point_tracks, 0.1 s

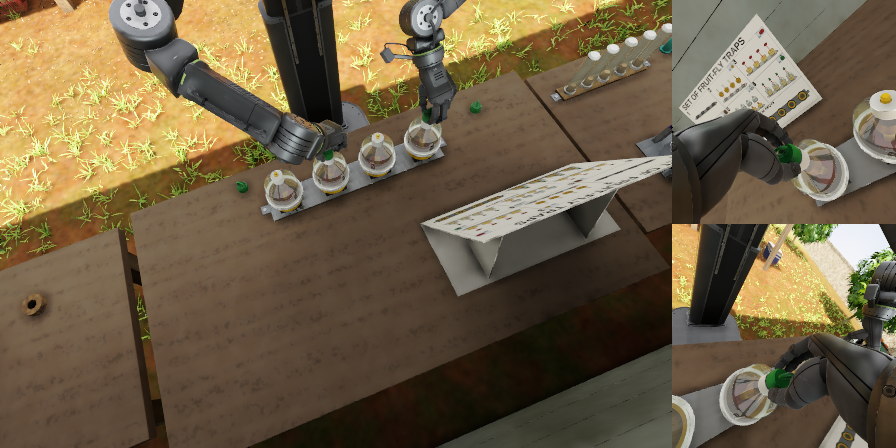R -20 -163 810, 8 38 92, 52 -80 28, 22, tips 12 21 105, 20 55 105, 5 56 105, -8 34 56, -18 33 50. L 213 -252 825, 9 37 92, -46 -81 37, 22, tips 13 -22 105, 20 -56 105, 5 -56 106, -8 -34 55, -18 -33 50. Base. Camera 841, -8 -38 -92
0: (319.8, 115.6, 0.699)
1: (321.0, 157.4, 0.804)
2: (330.9, 143.5, 0.816)
3: (0.012, 0.021, 0.105)
4: (0.020, 0.055, 0.105)
5: (0.005, 0.056, 0.105)
6: (-0.008, 0.034, 0.056)
7: (-0.018, 0.033, 0.050)
10: (437.0, 73.7, 0.714)
11: (422.8, 106.9, 0.833)
12: (433.0, 119.6, 0.818)
13: (0.013, -0.022, 0.105)
14: (0.020, -0.056, 0.105)
15: (0.005, -0.056, 0.106)
16: (-0.008, -0.034, 0.055)
17: (-0.018, -0.033, 0.050)
base: (0.000, 0.000, 0.000)

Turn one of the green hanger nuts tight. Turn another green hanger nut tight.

0: (319.7, 116.0, 0.700)
1: (321.2, 153.4, 0.809)
2: (330.7, 147.9, 0.812)
3: (0.015, 0.042, 0.098)
4: (0.018, 0.046, 0.102)
5: (0.005, 0.048, 0.102)
6: (-0.008, 0.034, 0.053)
7: (-0.018, 0.033, 0.048)
10: (436.5, 73.7, 0.715)
11: (426.7, 108.9, 0.831)
12: (428.3, 117.6, 0.822)
13: (0.014, -0.042, 0.098)
14: (0.019, -0.047, 0.102)
15: (0.005, -0.046, 0.102)
16: (-0.008, -0.034, 0.052)
17: (-0.018, -0.033, 0.048)
